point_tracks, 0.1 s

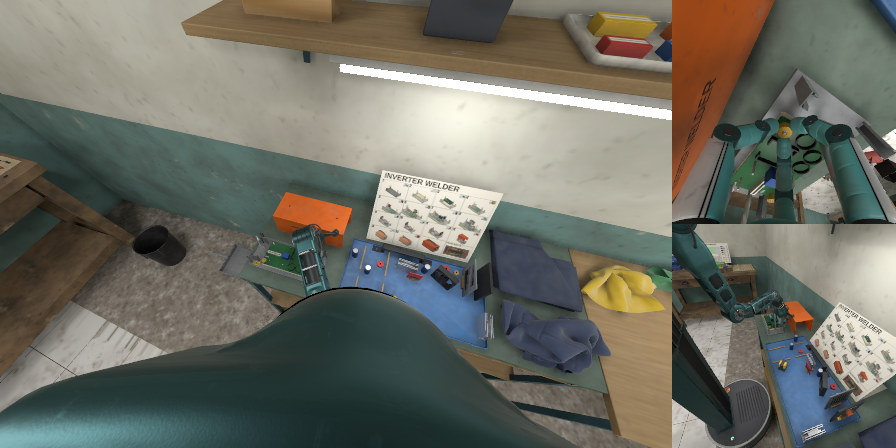R -100 117 898, -10 56 82, -22 79 -57, 17, tips 0 -16 152, 15 9 152, -15 9 152. Base. Camera 859, 0 -54 -84
0: (310.5, 236.7, 0.799)
1: (311.5, 248.2, 0.908)
2: (308.8, 256.1, 0.887)
3: (0.000, -0.016, 0.152)
4: (0.015, 0.009, 0.152)
5: (-0.015, 0.009, 0.152)
base: (0.000, 0.000, 0.000)

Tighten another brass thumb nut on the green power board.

0: (310.5, 236.6, 0.799)
1: (310.7, 249.8, 0.904)
2: (310.2, 254.5, 0.892)
3: (0.000, -0.014, 0.152)
4: (0.011, 0.006, 0.151)
5: (-0.011, 0.007, 0.151)
